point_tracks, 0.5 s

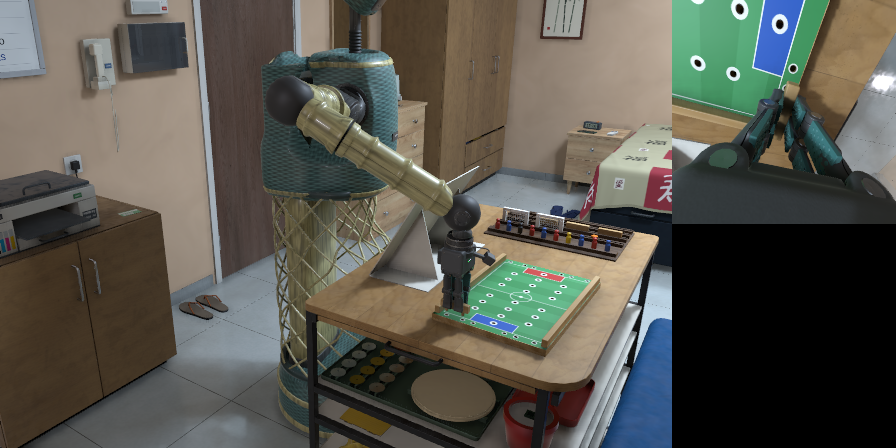R 294 191 1470, 1 94 34, -61 28 -75, 13. Base. Camera 749, -1 -94 -34
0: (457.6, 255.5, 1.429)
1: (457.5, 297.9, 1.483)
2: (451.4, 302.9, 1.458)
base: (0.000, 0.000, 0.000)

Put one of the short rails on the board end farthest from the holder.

0: (457.9, 257.0, 1.434)
1: (456.7, 300.1, 1.483)
2: (452.8, 303.2, 1.468)
